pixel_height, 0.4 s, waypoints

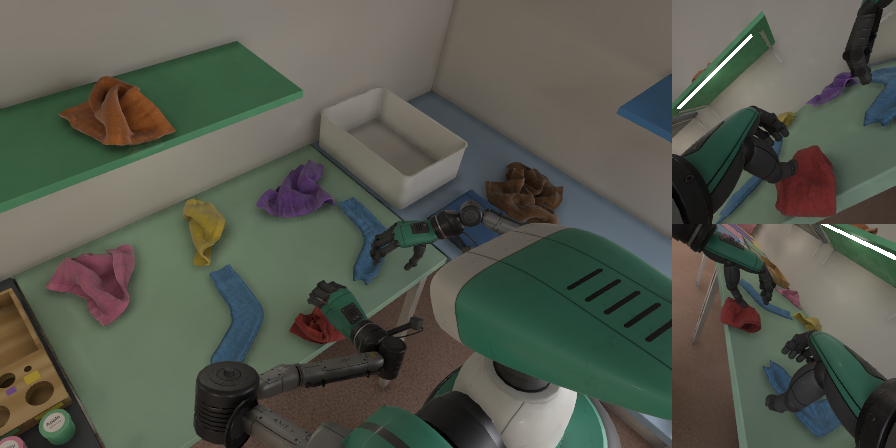R 221 933 769, -29 96 -4, -95 -29 -7, 71, tips 15 4 124, 21 89 125, 4 89 125, -13 90 122, -27 91 108. L 69 938 643, -38 77 51, 46 63 -62, 40, tips 15 -20 124, 21 -74 125, 4 -75 125, -13 -73 122, -27 -76 109. Base. Camera 1015, 6 72 69, 100 -9 0

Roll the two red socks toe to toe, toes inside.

R383265089499518489499t500501500i500500500m500500500r500499500l500500500 L321302083499531499492t500496500i500504500m500503500r500504500l500504500 B500500500
